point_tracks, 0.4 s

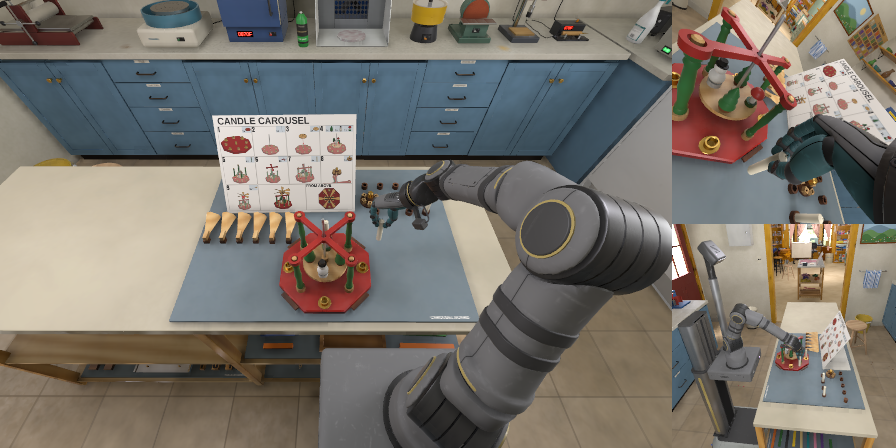R 118 -3 733, 0 62 78, -86 -40 31, 6, tips 13 29 104, 20 48 105, 6 47 106. Base. Head 0 52. Camera 721, 0 -62 -78
0: (387.6, 188.7, 0.639)
1: (385.3, 223.9, 0.729)
2: (376.0, 219.9, 0.737)
3: (0.013, 0.029, 0.104)
4: (0.020, 0.048, 0.105)
5: (0.006, 0.047, 0.106)
base: (0.000, 0.000, 0.000)
head: (0.002, 0.901)

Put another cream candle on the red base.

0: (368.2, 217.3, 0.621)
1: (367.1, 249.6, 0.711)
2: (360.0, 246.2, 0.717)
3: (0.013, 0.039, 0.101)
4: (0.019, 0.043, 0.103)
5: (0.005, 0.042, 0.103)
head: (0.000, 0.900)
